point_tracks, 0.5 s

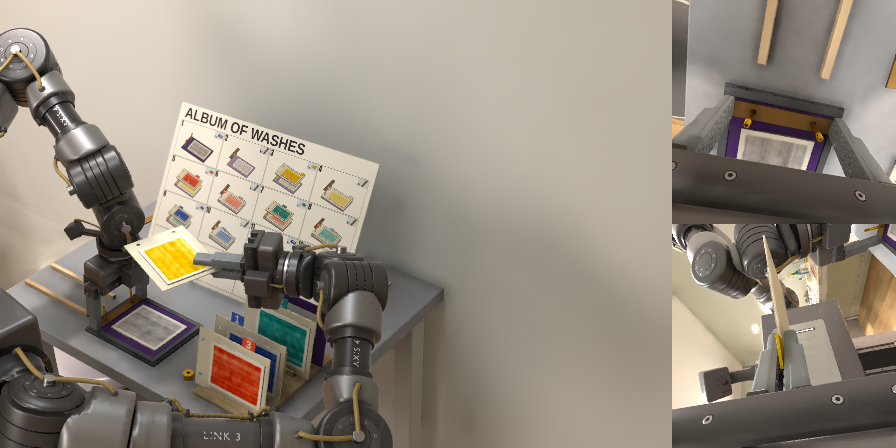R -199 59 1613, -98 -10 19, 2 84 54, 4. L -370 140 1838, -12 77 63, 60 -44 66, 96. Camera 1136, -2 -84 -54
0: (279.7, 271.0, 1.591)
1: (201.2, 255.8, 1.607)
2: (202.6, 268.8, 1.620)
10: (117.1, 251.9, 1.763)
11: (142.1, 288.6, 1.876)
12: (92.1, 322.3, 1.800)

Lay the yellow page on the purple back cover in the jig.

0: (279.7, 271.1, 1.590)
1: (201.4, 256.8, 1.608)
2: (202.6, 267.9, 1.619)
10: (117.3, 252.1, 1.763)
11: (145.4, 286.8, 1.881)
12: (89.1, 324.7, 1.795)
